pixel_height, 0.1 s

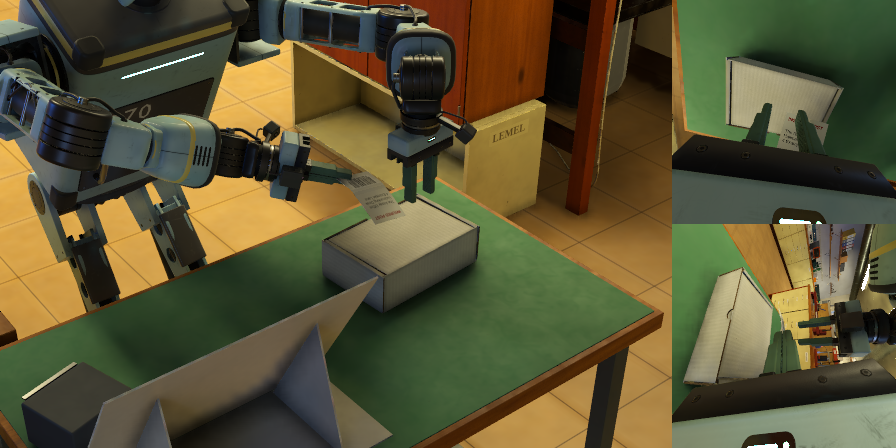R 11 965 1674, 97 25 6, 25 -97 0, 0. L 138 962 1623, 2 100 0, -74 1 -68, 34. Base. Camera 1145, 0 54 84, 100 0 0

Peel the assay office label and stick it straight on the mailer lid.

R365184161500500500499 L418189182500500500500
